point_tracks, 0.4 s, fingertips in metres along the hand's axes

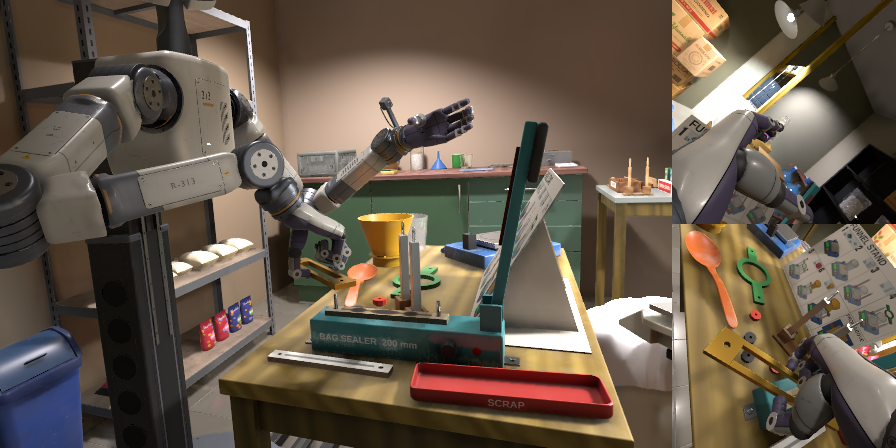R -26 92 791, 4 99 16, 89 -11 43, 19, tips 17 23 106, 18 69 107, 6 45 63, -10 43 56, -22 41 51. L 216 -233 988, -7 4 -100, -96 27 8, 96, tips 15 12 123, 21 -106 124, 4 -106 125, -13 -107 122, -28 -104 102. Base. Camera 317, -6 -99 -16
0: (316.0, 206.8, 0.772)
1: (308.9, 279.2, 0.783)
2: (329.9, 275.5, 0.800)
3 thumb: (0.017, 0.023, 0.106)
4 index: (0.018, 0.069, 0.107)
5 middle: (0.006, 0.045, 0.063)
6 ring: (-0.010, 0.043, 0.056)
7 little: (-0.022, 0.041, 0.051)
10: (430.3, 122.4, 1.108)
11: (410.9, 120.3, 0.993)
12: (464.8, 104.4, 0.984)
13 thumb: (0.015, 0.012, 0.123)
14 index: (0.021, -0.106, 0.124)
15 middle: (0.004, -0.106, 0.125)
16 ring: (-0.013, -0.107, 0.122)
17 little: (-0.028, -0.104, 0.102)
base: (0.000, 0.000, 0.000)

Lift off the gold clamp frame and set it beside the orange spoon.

0: (309.0, 210.8, 0.818)
1: (304.1, 277.5, 0.838)
2: (317.2, 276.7, 0.841)
3 thumb: (0.018, 0.033, 0.103)
4 index: (0.019, 0.058, 0.103)
6 ring: (-0.010, 0.042, 0.057)
7 little: (-0.021, 0.041, 0.052)
10: (430.3, 122.3, 1.108)
11: (411.0, 120.2, 0.993)
12: (464.8, 104.3, 0.983)
